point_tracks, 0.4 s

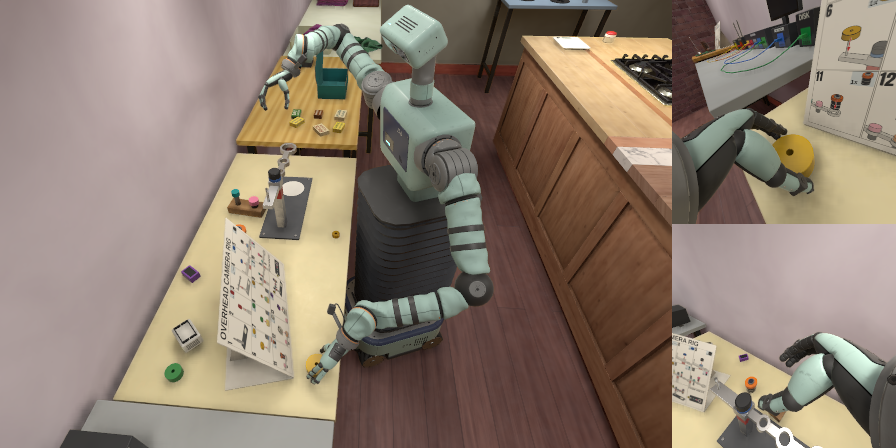R -195 -381 1160, 3 98 17, -100 3 -2, 55, tips 13 6 104, 17 73 106, 4 73 106. L -53 389 1000, -46 49 74, 36 -65 66, 69, tips 13 1 105, 17 -79 107, 4 -81 105. Base. Camera 1762, -1 -71 -70
0: (272.7, 65.9, 1.139)
1: (286.3, 104.9, 1.160)
2: (263.1, 105.5, 1.159)
3: (0.013, 0.006, 0.104)
4: (0.017, 0.073, 0.106)
5: (0.004, 0.073, 0.106)
10: (335.8, 352.7, 0.911)
11: (322.2, 348.4, 1.029)
12: (309.5, 377.4, 0.970)
13: (0.013, 0.001, 0.105)
14: (0.017, -0.079, 0.107)
15: (0.004, -0.081, 0.105)
base: (0.000, 0.000, 0.000)

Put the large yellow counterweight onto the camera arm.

0: (272.7, 65.9, 1.139)
1: (286.3, 105.0, 1.160)
2: (263.2, 105.5, 1.159)
3: (0.013, 0.005, 0.105)
10: (336.0, 353.8, 0.915)
11: (321.8, 350.6, 1.030)
12: (310.3, 377.1, 0.976)
13: (0.013, -0.004, 0.105)
14: (0.017, -0.082, 0.106)
15: (0.004, -0.077, 0.105)
